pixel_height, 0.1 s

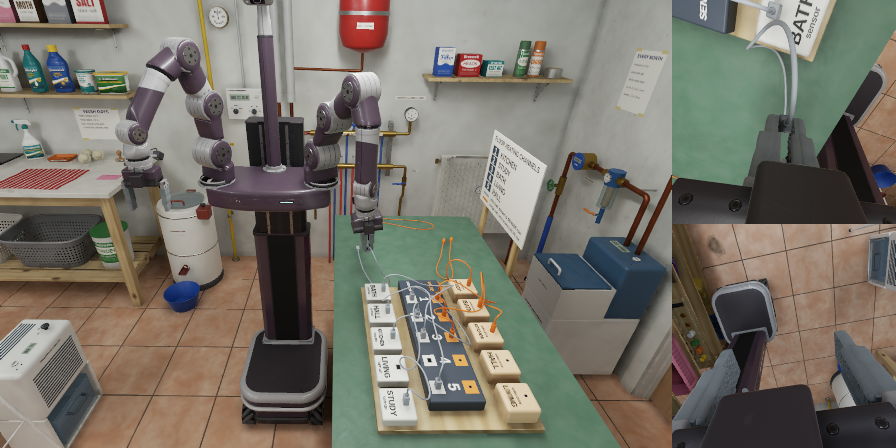R -558 505 1019, 0 100 0, -100 0 1, 94. L 113 662 1054, 9 99 10, -99 10 -12, 12. Base. Camera 823, 1 48 88, 100 -1 0

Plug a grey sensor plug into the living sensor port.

R149205318500500500500 L368256163481504502489 B500500500
